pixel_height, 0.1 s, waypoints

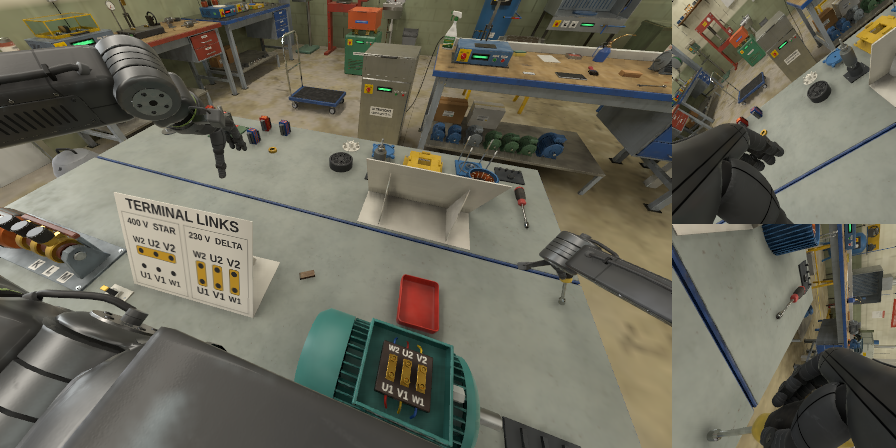R 598 537 289, 54 79 -29, 42 4 91, 20, tips 13 23 104, 18 54 105, 4 57 106, -10 55 102, -23 53 92. L -220 275 412, 0 100 0, -12 0 -99, 81, tips 13 10 103, 18 -89 104, 3 -90 105, -11 -90 102, -24 -88 86. Base. Camera 679, 0 77 64, 100 0 0

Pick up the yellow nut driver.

R559269142500500501480t502526490i500490496m500485494r500493498l501498500 L231158404499500500500 B501500500
